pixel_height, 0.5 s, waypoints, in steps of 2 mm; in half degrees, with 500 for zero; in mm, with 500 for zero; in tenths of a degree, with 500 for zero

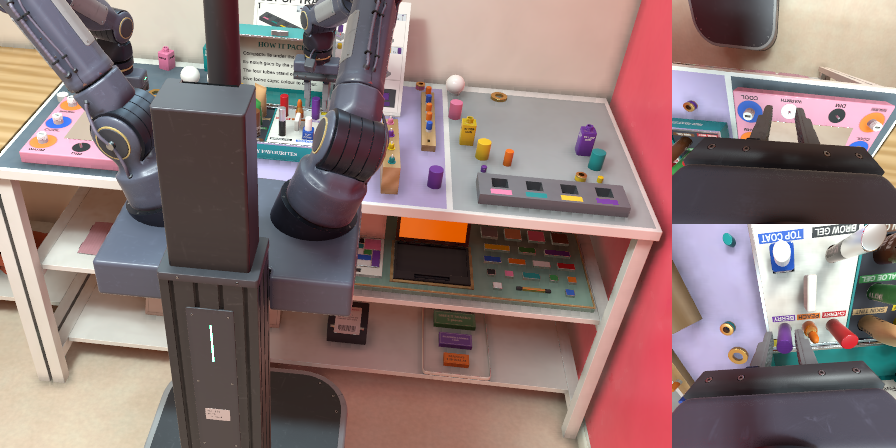R -10 878 1650, 0 100 0, -99 0 10, 30. L -430 822 1429, 0 100 0, -100 0 8, 32. Base. Camera 1749, 3 61 80, 100 -5 0

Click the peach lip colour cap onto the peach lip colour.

R315089454500500500500 L125120463 B500500500
